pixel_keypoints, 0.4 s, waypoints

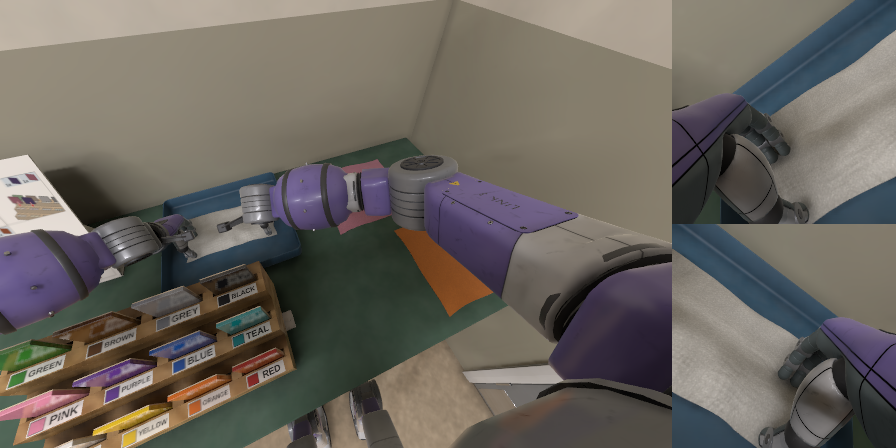R -201 -5 641, -1 55 83, -38 -77 51, 52, tips 15 14 124, 21 80 125, 4 81 125, -13 81 122. L -385 53 600, -1 55 83, 39 77 -51, 51, tips 15 -15 124, 21 -80 125, 4 -81 125, -13 -81 121. Base. Head -15 55. Camera 541, 0 -58 -82

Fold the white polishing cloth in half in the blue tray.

R417453496432512492427480500t501497501i500499500m500499501r500500500 L327490496357547493354511500t500503500i500499500m500500500r500500500 E501500
